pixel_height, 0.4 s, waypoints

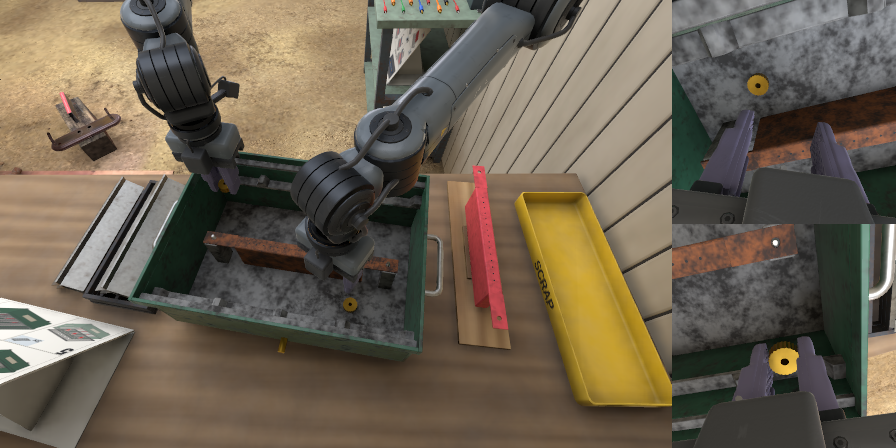R -201 470 368, 0 100 0, -98 0 18, 24. L -6 495 209, 0 100 0, -81 0 58, 50. Base. Camera 640, -1 86 51, 100 1 0

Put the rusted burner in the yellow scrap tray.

R224182170500500500476 L317258147500555500500
